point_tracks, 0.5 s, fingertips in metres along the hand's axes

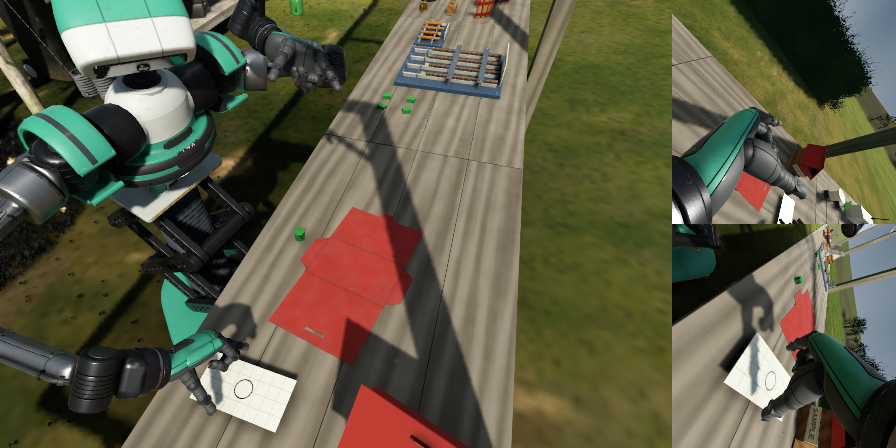R -190 265 662, 50 70 51, 34 -70 63, 70, tips 15 -11 123, 15 104 124, 6 44 74, -10 41 66, -21 39 59. L -54 -255 674, 13 83 -54, -95 -4 -30, 72, tips 15 12 123, 16 -105 124, 6 -44 74, -10 -41 66, -22 -39 60. Base. Camera 1537, -3 -68 -74
0: (178.1, 336.7, 0.600)
1: (212.9, 399.2, 0.633)
2: (239.3, 350.5, 0.690)
3 thumb: (0.015, -0.011, 0.123)
4 index: (0.015, 0.104, 0.124)
5 middle: (0.006, 0.044, 0.074)
6 ring: (-0.010, 0.041, 0.066)
7 little: (-0.021, 0.039, 0.059)
10: (299.6, 41.8, 0.738)
11: (279.4, 76.1, 0.660)
12: (329.6, 84.3, 0.687)
13 thumb: (0.015, 0.012, 0.123)
14 index: (0.016, -0.105, 0.124)
15 middle: (0.006, -0.044, 0.074)
16 ring: (-0.010, -0.041, 0.066)
17 little: (-0.022, -0.039, 0.060)
base: (0.000, 0.000, 0.000)

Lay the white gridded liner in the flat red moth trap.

0: (193.7, 350.0, 0.618)
1: (226.3, 410.4, 0.651)
2: (251.1, 362.3, 0.707)
3 thumb: (0.015, -0.010, 0.124)
4 index: (0.015, 0.103, 0.125)
10: (299.9, 42.1, 0.738)
11: (279.8, 76.4, 0.660)
12: (329.9, 84.6, 0.687)
14 index: (0.016, -0.106, 0.124)
15 middle: (0.007, -0.043, 0.075)
16 ring: (-0.010, -0.040, 0.066)
17 little: (-0.021, -0.040, 0.059)
